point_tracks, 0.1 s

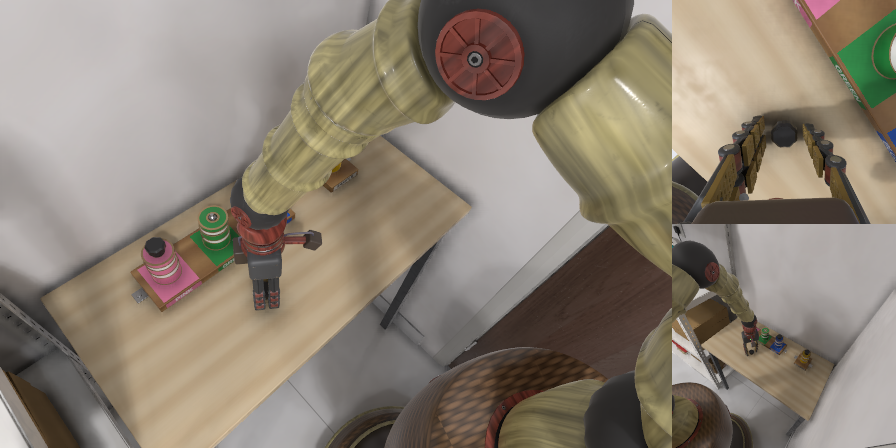R -134 121 826, -11 56 82, -17 -83 54, 48. Base. Camera 793, 12 -55 -82
0: (262.9, 255.3, 0.727)
1: (266.0, 303.2, 0.807)
2: (263.1, 270.6, 0.844)
base: (0.000, 0.000, 0.000)

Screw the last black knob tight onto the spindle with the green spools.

0: (262.8, 255.3, 0.727)
1: (265.3, 296.3, 0.815)
2: (263.6, 277.0, 0.837)
